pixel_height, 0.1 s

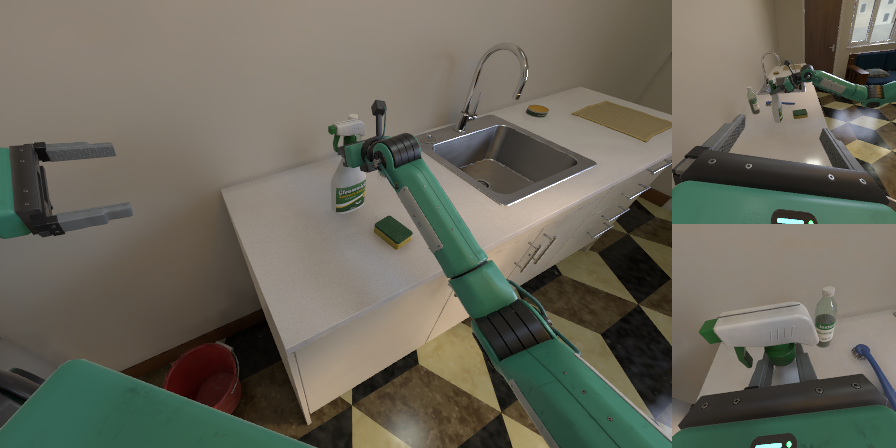R 31 382 666, -42 40 81, 89 0 46, 30. L -319 241 337, 80 21 56, 50 28 -82, 110. Camera 608, 0 70 71, 100 0 0

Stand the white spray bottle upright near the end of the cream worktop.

R343151235500497500470 L111178367500500500500
